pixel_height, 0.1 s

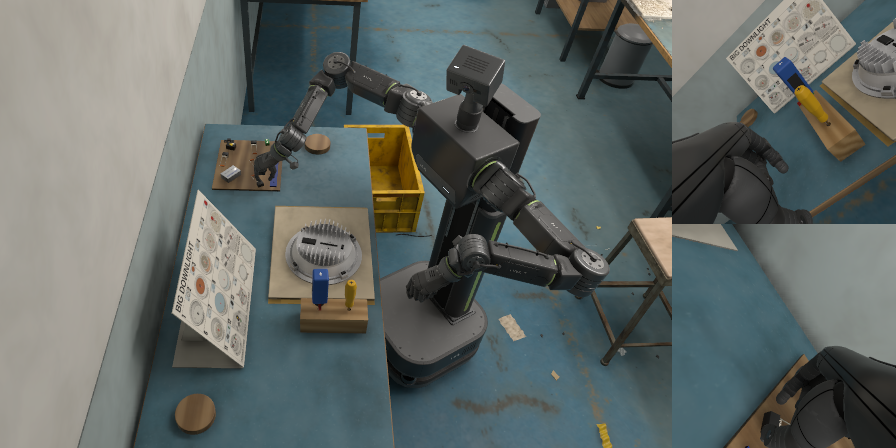R -179 1360 1451, -3 99 14, -97 0 -22, 13, tips 12 21 104, 13 57 106, 5 37 62, -8 34 55, -18 33 50. L 277 1190 858, 0 100 0, 99 0 11, 25, tips 13 -13 105, 13 -65 105, 5 -36 63, -8 -34 55, -18 -33 50. Base. Camera 1410, 4 74 68, 100 -5 0

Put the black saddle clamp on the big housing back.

R263178049500500500501t501500500i500500500m500500500r500500499l500500500 L419293222500500500501t500500500m499500500r500501500l500500500 B491450501
